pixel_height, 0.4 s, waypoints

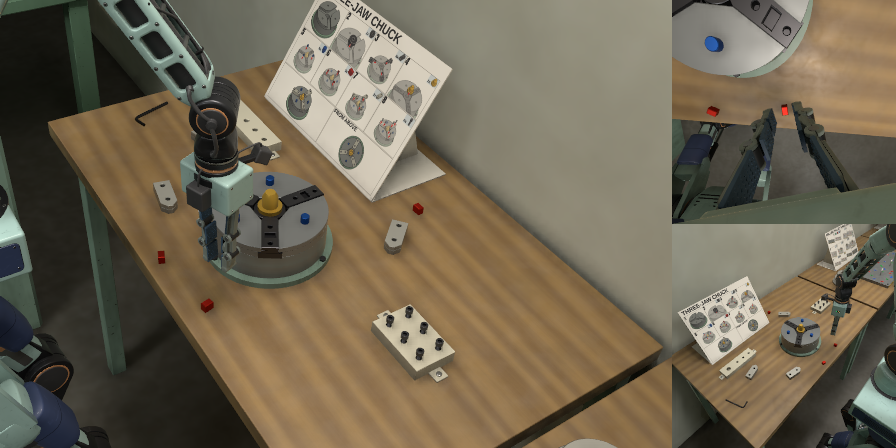R -112 934 973, 1 100 1, 81 0 -58, 26. Base. Camera 1049, 5 66 75, 100 -8 0

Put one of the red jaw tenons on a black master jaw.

R206286053500515501500 B500500500
